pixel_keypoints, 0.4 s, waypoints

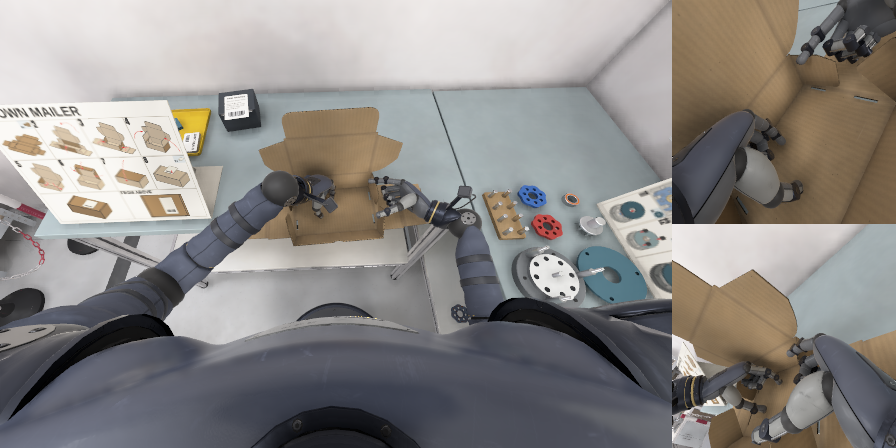R 105 -71 614, -99 13 4, -9 -83 55, 71, tips 20 -13 123, 16 104 123, 6 43 74, -10 40 66, -21 39 60. L -28 -54 674, 12 49 86, -45 80 -39, 34, tips 15 -14 124, 15 -81 125, 6 -44 74, -10 -40 66, -21 -39 59. Base. Head -2 64. Camera 1449, 0 -44 -90

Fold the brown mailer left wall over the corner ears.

R582448518540478548535442520t496507502i496485504m500500500r500500500l500500501 L482436528486483527493467518t503491500i500498500m500500500r500500500l500500499 B500500500
